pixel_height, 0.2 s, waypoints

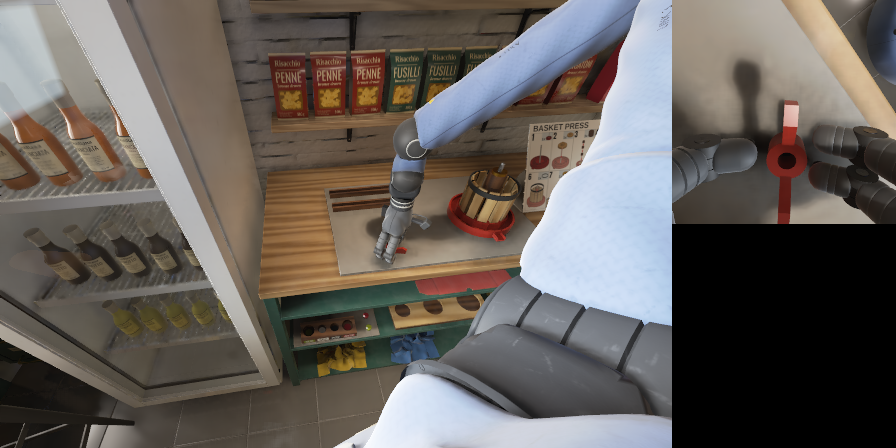R 171 622 550, 1 100 0, -56 0 -83, 38, tips 0 -31 159, 15 30 160, -15 30 160. Base. Camera 639, 0 68 73, 100 0 0

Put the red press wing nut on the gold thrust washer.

R392249018500500500490t500508500i500492500m500492500 B500500500
